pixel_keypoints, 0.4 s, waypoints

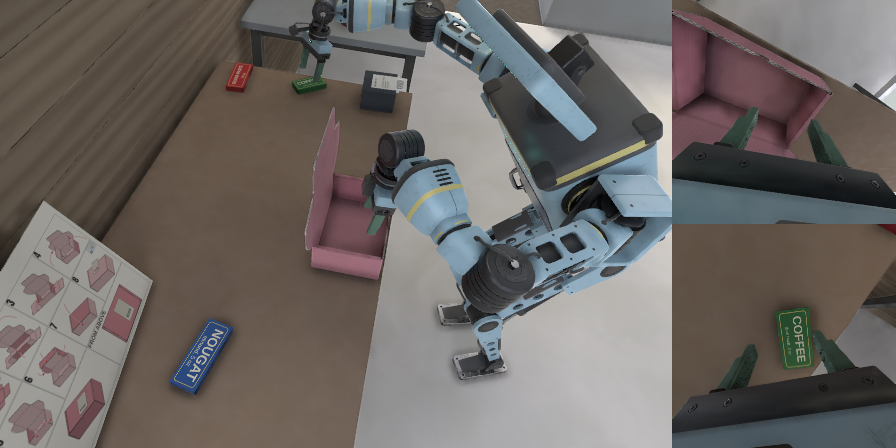R -87 -505 1602, -25 69 67, -52 -69 51, 78. L 80 -18 1108, -23 63 74, 2 76 -64, 70. Base. Camera 1762, 6 -64 -77

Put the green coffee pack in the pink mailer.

R480217506478280506466256508 L550433500 B500500500
